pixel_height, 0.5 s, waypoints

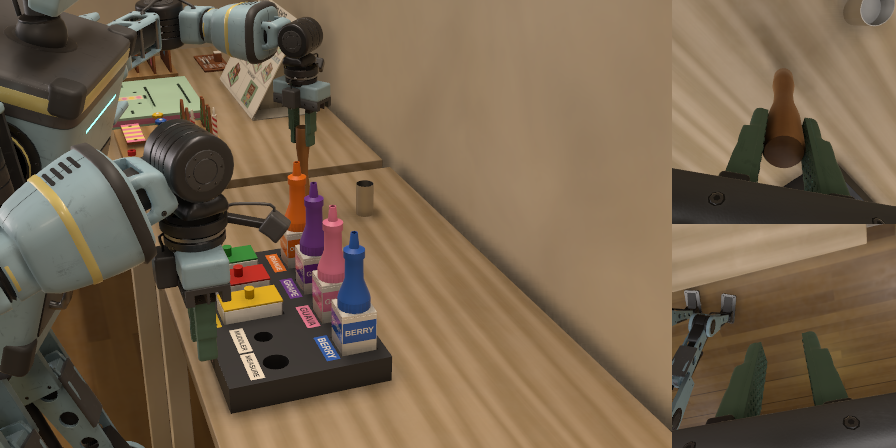R -147 537 836, 0 100 0, 32 0 -95, 31. L -72 639 1749, 0 100 1, 82 1 -58, 27. Base. Camera 829, 0 43 90, 100 1 0

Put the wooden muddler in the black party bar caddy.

R203338293 L265147237499504500496 B500500500
